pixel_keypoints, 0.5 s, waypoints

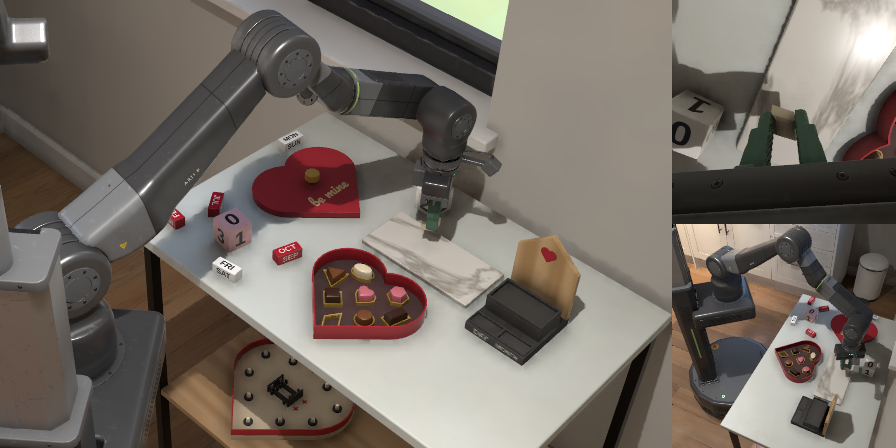R 174 -10 2001, -5 75 66, -22 63 -74, 20. Base. Camera 1360, 6 -75 -65

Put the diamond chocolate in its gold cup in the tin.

R578424467571495468571514469 B500499500
